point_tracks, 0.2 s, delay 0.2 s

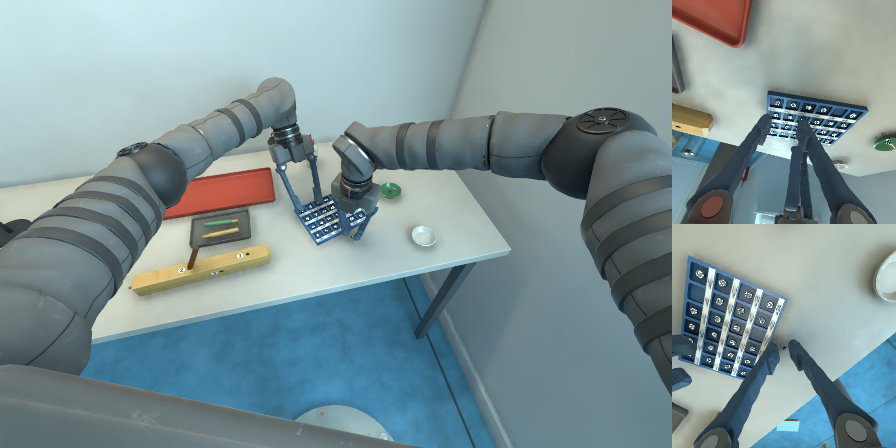R 42 17 743, 0 62 78, 89 36 -28, 16. L -73 -60 778, 24 87 44, 86 -40 32, 40. Camera 620, 0 -62 -78
0: (354.2, 196.7, 0.649)
1: (345.4, 227.3, 0.748)
2: (358.3, 232.5, 0.737)
10: (293.4, 156.1, 0.725)
11: (317.2, 196.0, 0.787)
12: (296.9, 204.5, 0.768)

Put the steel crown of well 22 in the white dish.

0: (354.1, 196.6, 0.649)
1: (347.9, 225.0, 0.752)
2: (355.6, 234.7, 0.733)
10: (293.3, 156.1, 0.725)
11: (317.1, 196.0, 0.787)
12: (296.9, 204.5, 0.768)
